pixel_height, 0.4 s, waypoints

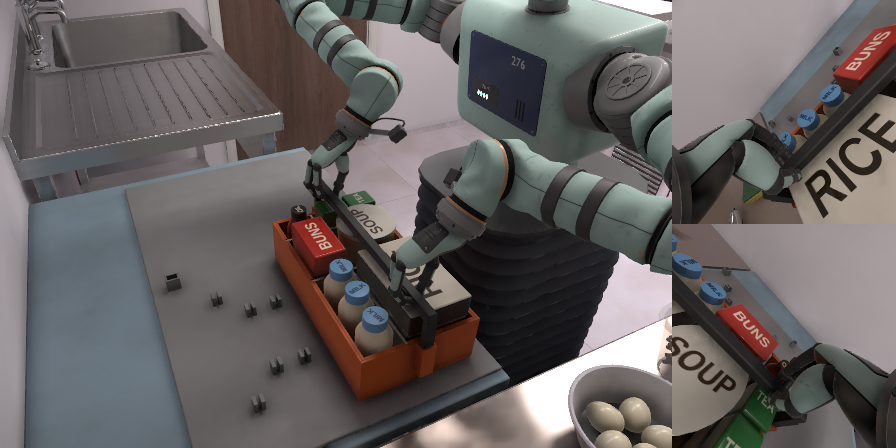R -11 498 779, 1 100 0, -90 1 -43, 10, tips 13 27 104, 17 50 106, 3 50 105. L 107 496 525, 1 100 0, 91 -1 42, 10, tips 13 -26 104, 17 -49 105, 4 -49 105. Base. Camera 649, 0 59 81, 100 0 0

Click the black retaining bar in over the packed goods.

R328192153500501501503t500499500i501501500m500502500 L411291154500499501502t500501500i500499500m500499500 B500501500
